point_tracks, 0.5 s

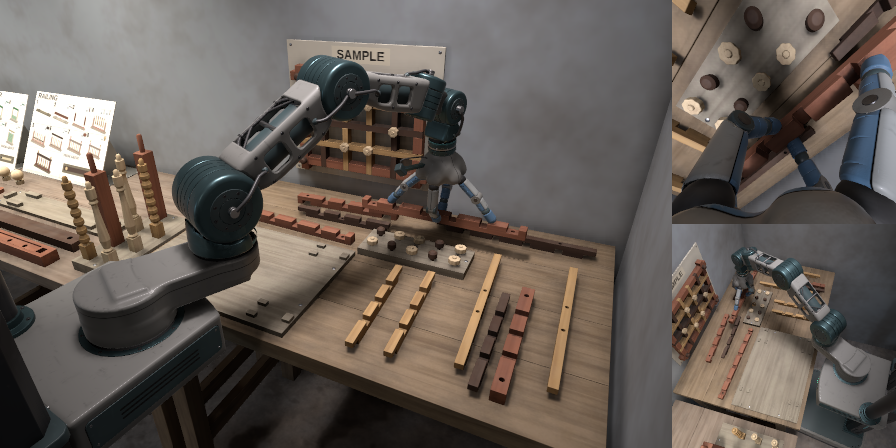R 242 -28 1135, 9 82 56, 47 -53 71, 17, tips 0 -18 156, 119 0 143, 0 18 157, -118 0 143. Base. Camera 1410, -3 -87 -48
0: (440.1, 165.5, 1.067)
1: (435.7, 215.2, 1.121)
2: (440.8, 207.1, 1.148)
3: (0.000, -0.018, 0.156)
4: (0.119, 0.000, 0.143)
5: (0.000, 0.018, 0.157)
6: (-0.118, 0.000, 0.143)
base: (0.000, 0.000, 0.000)

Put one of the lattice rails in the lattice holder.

0: (383.6, 161.3, 1.066)
1: (382.7, 209.8, 1.125)
2: (386.5, 205.0, 1.141)
3: (0.000, 0.008, 0.140)
4: (0.112, 0.000, 0.147)
5: (0.000, -0.022, 0.126)
6: (-0.112, 0.000, 0.147)
